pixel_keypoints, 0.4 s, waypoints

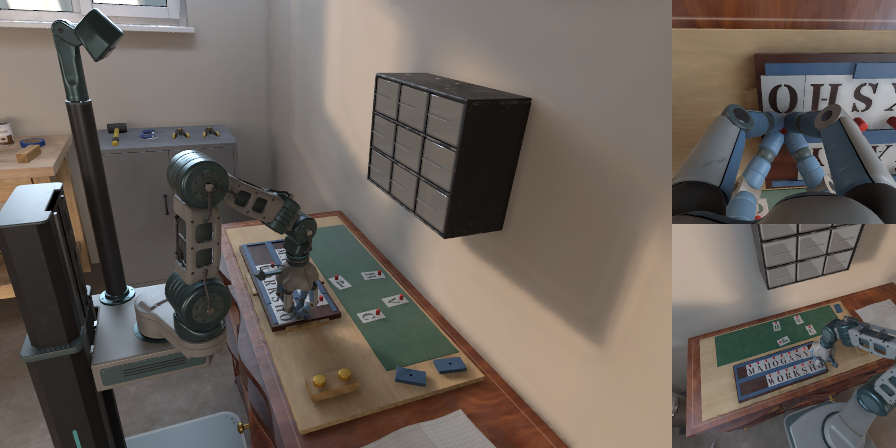R -106 231 1191, -5 87 49, 40 -43 81, 7, tips 0 -13 157, 13 0 157, 0 13 158, -13 0 157. Base. Camera 775, 4 -90 -43

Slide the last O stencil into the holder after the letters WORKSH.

R459565520456621521460615516t500507496i490500495m500488493r512500494
